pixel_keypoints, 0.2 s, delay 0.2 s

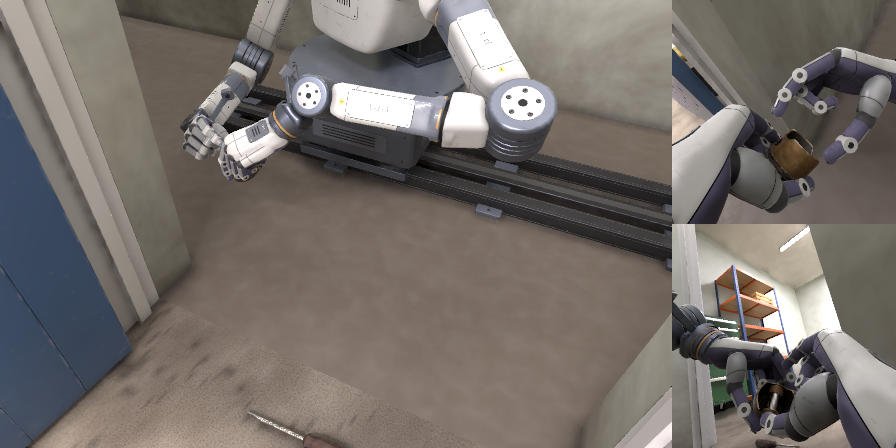R -203 -144 910, 72 56 -42, -38 -19 -91, 37, tips 15 11 124, 15 83 126, 6 43 75, -10 40 66, -21 39 60. L -181 -97 904, -25 59 76, 91 -12 39, 24, tips 28 -18 124, 15 -67 125, 6 -46 60, -10 -43 55, -22 -42 50. Base. Camera 746, 1 -74 -67

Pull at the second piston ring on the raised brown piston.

R353345504401390508383373502t500500500i500500500m500500500r500500500l500500500 L414349503411413504397413511t494474494i503517494m500501503r500501501l500500500 B500500500
